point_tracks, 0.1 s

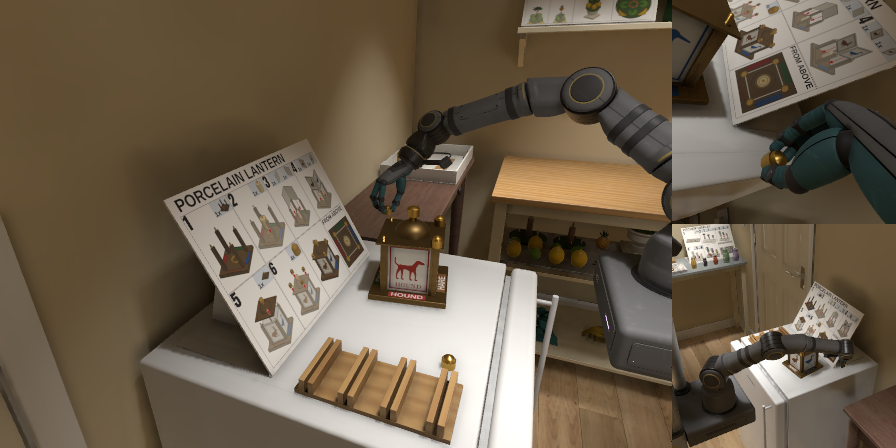R 124 -39 1001, -7 93 36, -93 7 -37, 14, tips 13 26 105, 18 53 106, 3 53 105. Base. Camera 459, -3 -92 -40
0: (393.1, 157.3, 0.958)
1: (393.1, 206.4, 1.008)
2: (380.5, 207.2, 0.995)
3: (0.013, 0.026, 0.105)
4: (0.018, 0.053, 0.106)
5: (0.003, 0.053, 0.105)
base: (0.000, 0.000, 0.000)

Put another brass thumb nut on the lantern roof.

0: (402.7, 150.8, 0.934)
1: (400.3, 201.6, 0.981)
2: (393.8, 202.7, 0.970)
3: (0.014, 0.038, 0.101)
4: (0.018, 0.046, 0.104)
5: (0.003, 0.050, 0.104)
